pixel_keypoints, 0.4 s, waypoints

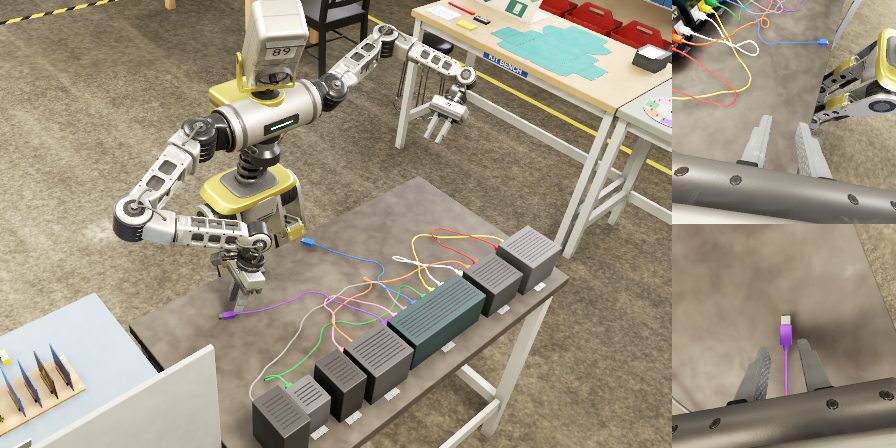R -256 200 1644, -33 81 48, -50 -59 64, 33. L 297 -265 1978, -49 87 1, -78 -45 44, 29. Base. Camera 1289, 8 -76 -65

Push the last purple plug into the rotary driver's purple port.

R407577511399641511390620511 L614319500 B500500500
